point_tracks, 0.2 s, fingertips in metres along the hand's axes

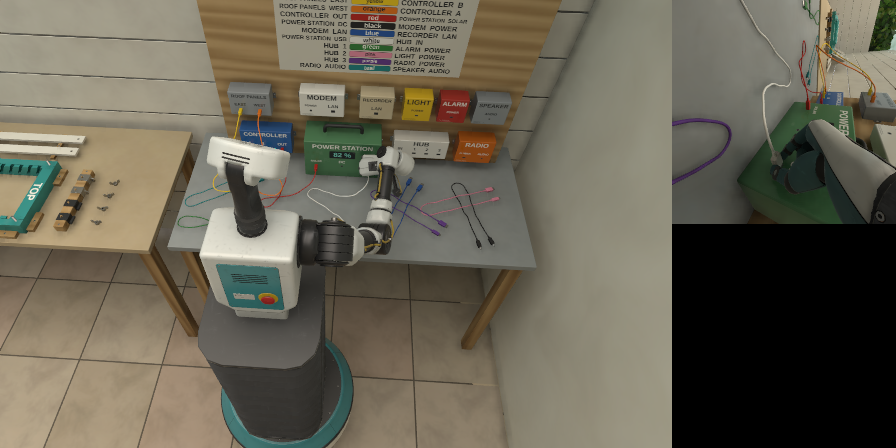R 126 -210 1762, 3 -14 99, -100 9 4, 2, tips 20 36 124, 15 63 127, 6 44 64, -10 43 57, -22 42 52. Base. Camera 2168, 1 -60 -80
0: (369.1, 169.2, 1.643)
1: (370.5, 168.3, 1.761)
2: (364.7, 168.8, 1.762)
3 thumb: (0.020, 0.036, 0.124)
4 index: (0.015, 0.063, 0.127)
5 middle: (0.006, 0.044, 0.064)
6 ring: (-0.010, 0.043, 0.057)
7 little: (-0.022, 0.042, 0.052)
base: (0.000, 0.000, 0.000)

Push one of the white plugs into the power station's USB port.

0: (369.1, 169.0, 1.644)
1: (370.3, 167.9, 1.762)
2: (365.1, 168.4, 1.763)
3 thumb: (0.021, 0.049, 0.120)
4 index: (0.017, 0.050, 0.123)
5 middle: (0.006, 0.045, 0.063)
7 little: (-0.022, 0.042, 0.051)
